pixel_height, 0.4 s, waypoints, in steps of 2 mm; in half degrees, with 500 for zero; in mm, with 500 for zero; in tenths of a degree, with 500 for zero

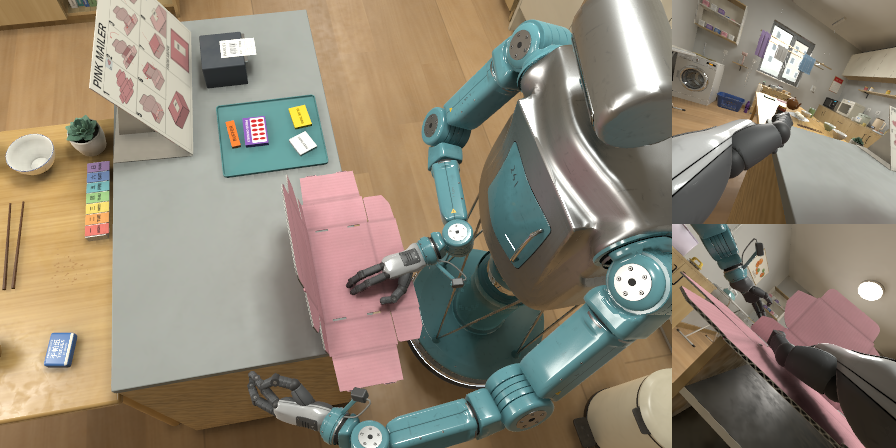R 122 1116 406, -57 79 -21, -75 -61 -25, 11, tips 72 84 72, 26 109 121, 8 111 122. L -66 1035 203, -31 41 86, 95 7 31, 2, tips 53 -89 72, 21 -105 124, 4 -106 125. Base. Camera 1907, 3 89 45, 100 -4 0

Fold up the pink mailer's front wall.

R371276412514479482489t501500500i501490503m501483503 L322373440483513497501t500500500m500500500 B500500500
